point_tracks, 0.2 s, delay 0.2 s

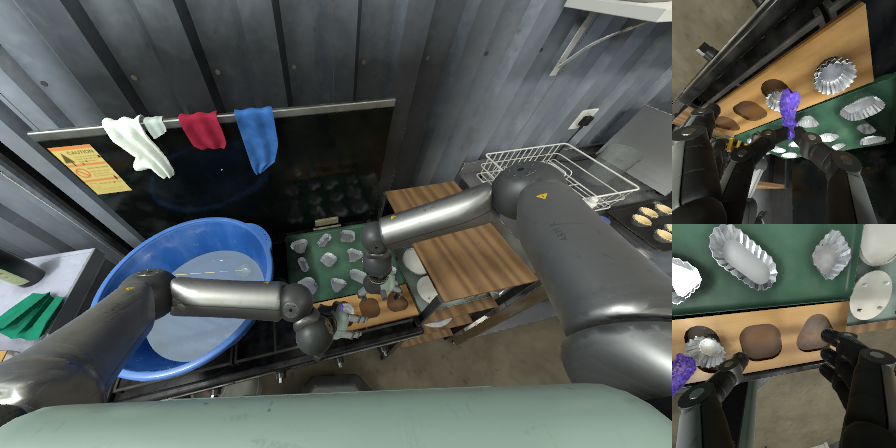R 144 235 750, 17 60 78, 96 -27 0, 84, tips 0 -51 145, 23 50 147, 0 50 146, -23 50 147. L 8 275 685, 22 20 95, -89 -36 28, 0, tips 0 17 145, 23 -78 145, 0 0 146, -23 -78 145. Base. Head -2 50. Camera 1523, 0 -64 -77
0: (377.2, 278.4, 0.656)
1: (363.1, 297.4, 0.749)
2: (392.9, 288.9, 0.750)
3: (0.000, -0.051, 0.145)
4: (0.023, 0.050, 0.147)
5: (0.000, 0.050, 0.146)
6: (-0.023, 0.050, 0.147)
10: (327.7, 321.4, 0.570)
11: (334.7, 311.4, 0.688)
12: (340.6, 314.5, 0.682)
13: (0.000, 0.017, 0.145)
14: (0.023, -0.078, 0.145)
15: (0.000, 0.000, 0.146)
16: (-0.023, -0.078, 0.145)
base: (0.000, 0.000, 0.000)
head: (-0.033, 0.874)

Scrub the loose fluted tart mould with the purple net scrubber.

0: (377.3, 278.4, 0.656)
1: (363.0, 297.4, 0.750)
2: (393.1, 288.8, 0.750)
3: (0.000, -0.052, 0.145)
5: (0.000, 0.051, 0.146)
10: (328.2, 321.0, 0.571)
11: (335.1, 311.2, 0.688)
12: (341.0, 314.3, 0.682)
13: (0.000, 0.002, 0.139)
15: (0.000, 0.020, 0.135)
16: (-0.023, -0.077, 0.145)
